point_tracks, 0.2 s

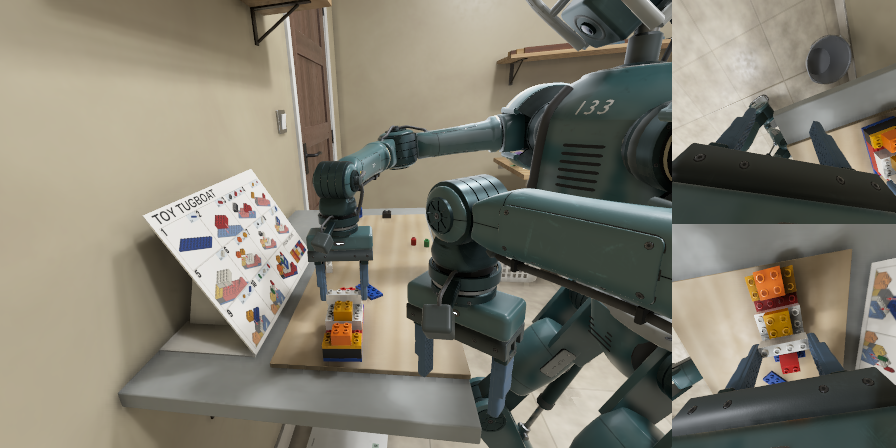R 14 125 613, 7 94 32, -99 4 10, 63. L 142 183 389, 7 95 31, -69 -18 71, 76. Base. Camera 401, -7 -94 -32
0: (338.6, 229.9, 0.574)
1: (365.4, 291.1, 0.608)
2: (320.5, 291.7, 0.617)
10: (461.7, 289.1, 0.352)
11: (421.6, 361.3, 0.423)
12: (499.7, 403.5, 0.355)
base: (0.000, 0.000, 0.000)

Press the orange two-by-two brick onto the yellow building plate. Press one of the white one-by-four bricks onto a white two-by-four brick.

0: (338.4, 232.5, 0.574)
1: (362.6, 293.9, 0.607)
2: (323.7, 294.5, 0.615)
